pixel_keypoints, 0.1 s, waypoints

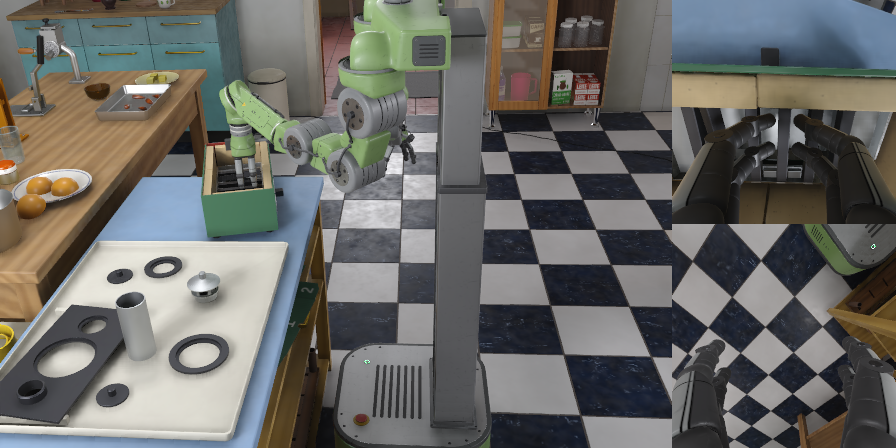R 202 -201 2443, 5 87 49, -76 35 -54, 126, tips 18 -74 147, 18 74 147, -18 74 147, -18 -74 147. L -254 -124 2049, 6 87 49, 13 48 -87, 19, tips 19 18 147, 18 -17 147, -18 -18 147, -18 17 147. Base. Camera 1756, -5 -87 -49

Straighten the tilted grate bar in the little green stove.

R557363500i500500500m500500500r500500500 L400347485406410487405403484i500500500m500500500r500500500 B500500500
